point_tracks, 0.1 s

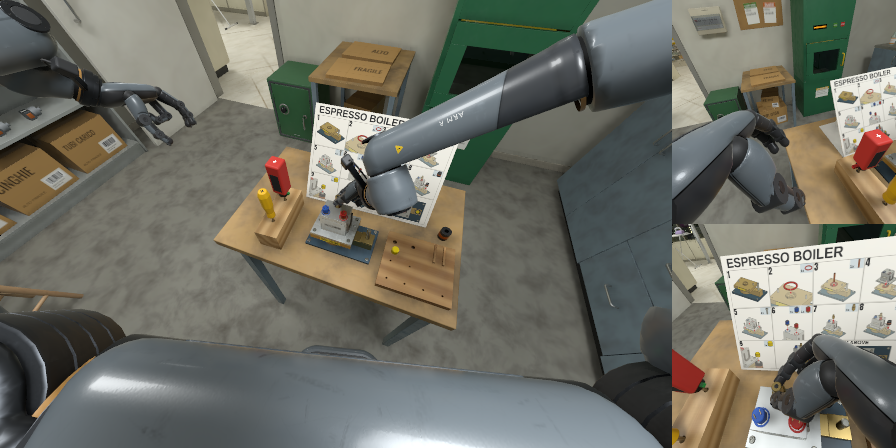R 13 -65 590, -64 32 70, 47 -56 68, 1, tips 18 34 123, 24 57 124, 6 45 63, -14 43 56. L -383 -229 542, 48 60 64, -30 79 -53, 61, tips 17 -8 124, 27 -85 125, 6 -86 124, -13 -40 67. Base. Head 5 56. Camera 1435, 0 -56 -83
0: (374.6, 177.3, 0.506)
1: (338.0, 200.3, 0.583)
2: (341.7, 196.4, 0.597)
3: (0.018, 0.034, 0.123)
4: (0.024, 0.057, 0.124)
5: (0.006, 0.045, 0.063)
6: (-0.014, 0.043, 0.056)
10: (123.1, 77.8, 0.466)
11: (165.0, 138.1, 0.521)
12: (187.4, 119.1, 0.564)
13: (0.017, -0.008, 0.124)
14: (0.027, -0.085, 0.125)
15: (0.006, -0.086, 0.124)
16: (-0.013, -0.040, 0.067)
base: (0.000, 0.000, 0.000)
head: (0.093, 0.977)

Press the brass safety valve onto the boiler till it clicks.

0: (373.8, 180.9, 0.513)
1: (338.2, 203.5, 0.591)
2: (341.6, 199.8, 0.604)
3: (0.019, 0.051, 0.117)
4: (0.023, 0.041, 0.118)
6: (-0.013, 0.043, 0.056)
10: (123.6, 77.8, 0.467)
11: (165.3, 138.0, 0.522)
12: (187.7, 119.0, 0.565)
13: (0.017, -0.008, 0.123)
16: (-0.013, -0.041, 0.066)
